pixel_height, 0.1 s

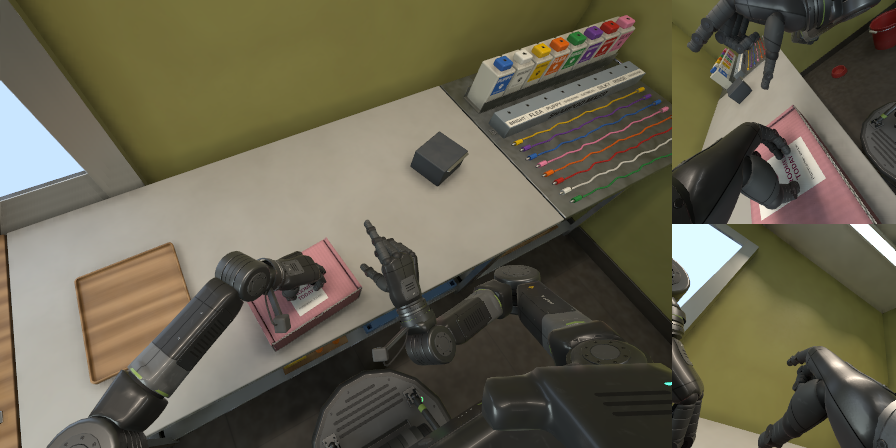R 88 645 312, -52 33 79, -2 -93 38, 72, tips 15 -12 123, 15 106 123, 7 44 74, -10 41 66, -21 39 60. L -42 766 261, -1 100 -1, -84 -1 -54, 39, tips 15 -19 124, 24 -74 125, 7 -74 125, -10 -40 66, -22 -39 60. Base. Camera 859, 3 87 49, 100 -4 0

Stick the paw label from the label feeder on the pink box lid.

R369233226499501500499t500500500i500500500m500500499r500500499l500500500 L303289099499500500501t500500500i500500500m500499501r500499499l500500499 B500500500
